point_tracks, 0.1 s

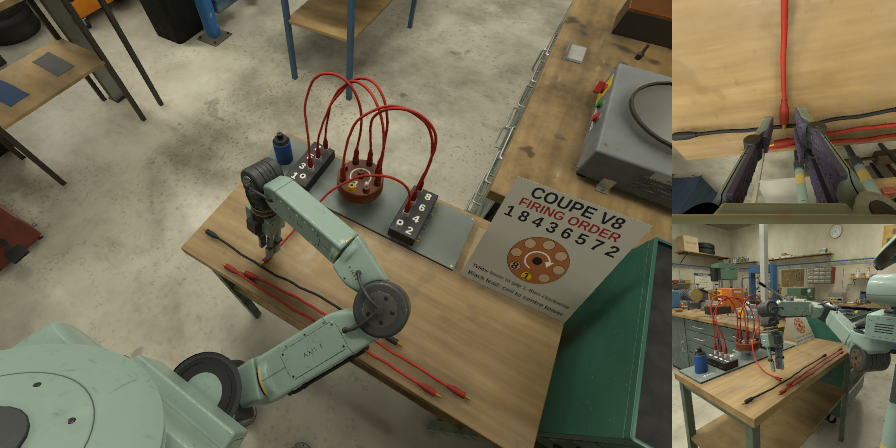R -184 58 883, -12 64 76, 78 53 -33, 27. Base. Camera 851, -1 -51 -86
0: (264.6, 215.4, 0.791)
1: (260.6, 239.7, 0.890)
2: (273.0, 249.4, 0.875)
base: (0.000, 0.000, 0.000)

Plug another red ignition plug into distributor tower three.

0: (265.9, 218.3, 0.803)
1: (261.8, 242.0, 0.902)
2: (274.0, 251.6, 0.887)
